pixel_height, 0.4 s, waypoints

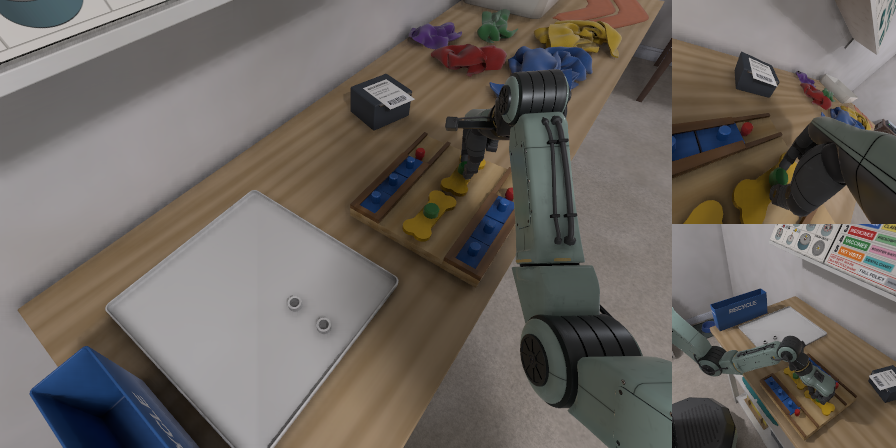R 262 514 571, 0 100 -1, 14 1 99, 13, tips 19 34 149, 21 77 149, 8 54 76, -13 51 68. Base. Camera 573, -2 78 63, 100 3 0

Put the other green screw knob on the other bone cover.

R465163058500563499487t503511498i501493498m500499501r500500500 B500500500
